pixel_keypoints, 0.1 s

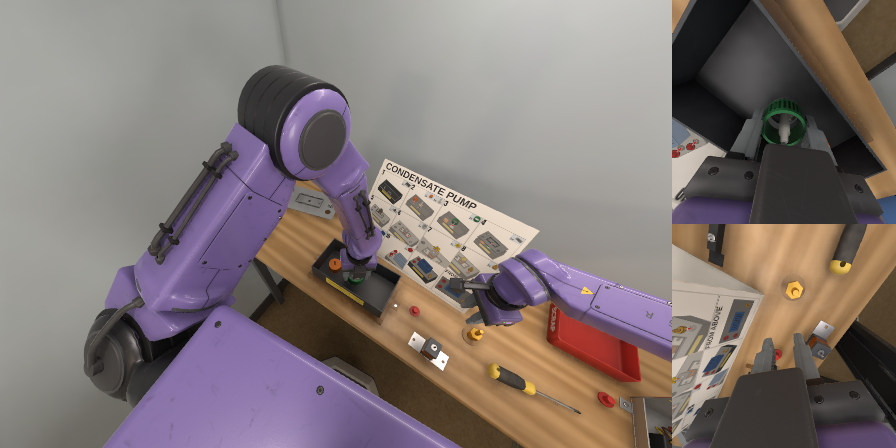R 326 214 540, 0 60 80, -1 80 -60, 26. L 61 156 690, 0 60 80, -100 4 -3, 51. Base. Camera 689, 0 -60 -80

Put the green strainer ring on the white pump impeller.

R662605501 L522547504508575504528574503 B500500500
